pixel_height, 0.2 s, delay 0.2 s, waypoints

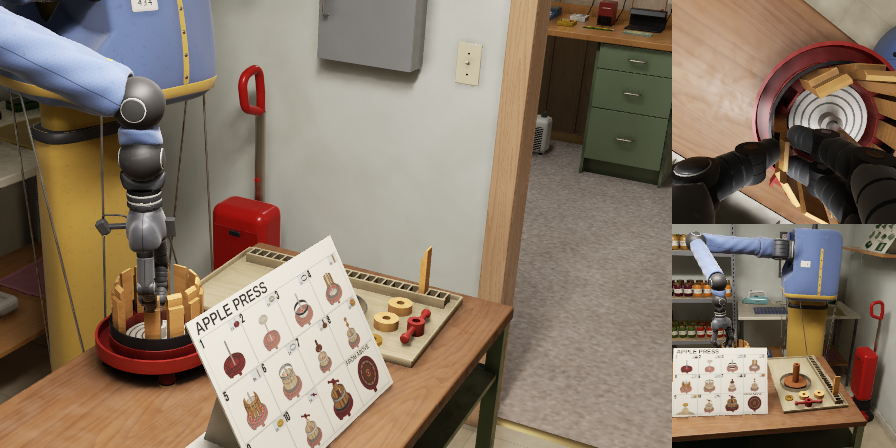R -294 784 1552, 3 100 2, -6 -2 100, 3, tips 0 -13 176, 15 12 178, -15 12 178. Camera 948, 2 37 93, 100 -5 0

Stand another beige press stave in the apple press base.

R150297163499500499499t500499500i500501500m500501500
